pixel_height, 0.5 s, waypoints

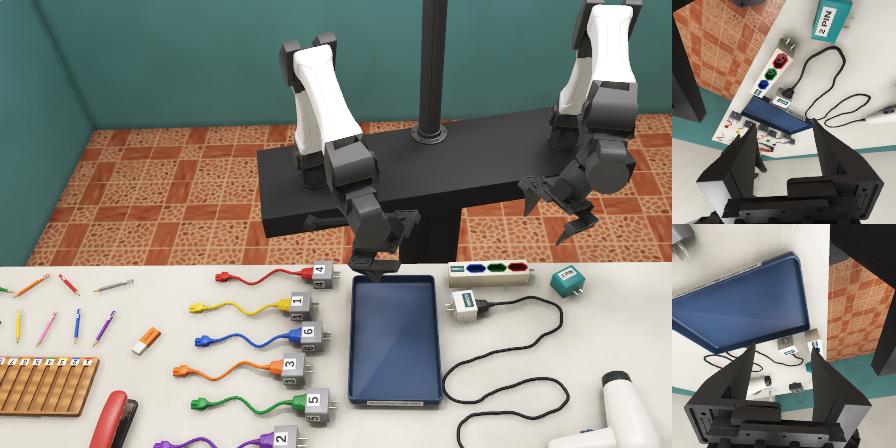R 17 893 722, 44 90 -6, 41 -14 90, 75. L 318 842 743, -52 83 -18, 59 20 -78, 75. Camera 1028, -6 73 68, 100 8 0

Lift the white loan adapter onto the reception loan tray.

R442284097485451479500 L545246188473551520500
